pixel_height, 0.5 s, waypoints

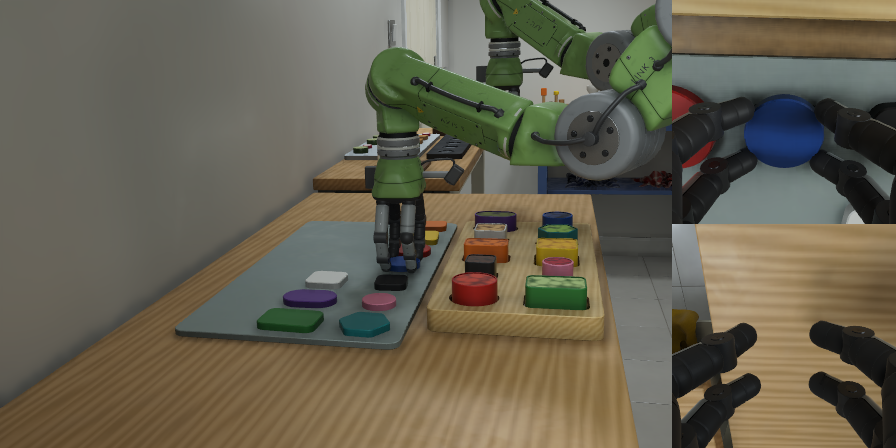R 319 204 1473, 0 100 0, -27 0 -96, 31, tips 18 -24 147, 18 24 146, -18 24 146, -18 -24 146. L 80 317 1053, 0 100 0, -27 0 -96, 36, tips 19 26 146, 18 -26 146, -18 -25 146, -18 26 146. Base. Camera 342, -1 24 97, 100 5 0

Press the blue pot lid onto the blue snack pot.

R503133139500500500501t500500500i500500500m500499500r500500500 L445217074500500501485t500497499i500505499m500505499r500496499 B500500500
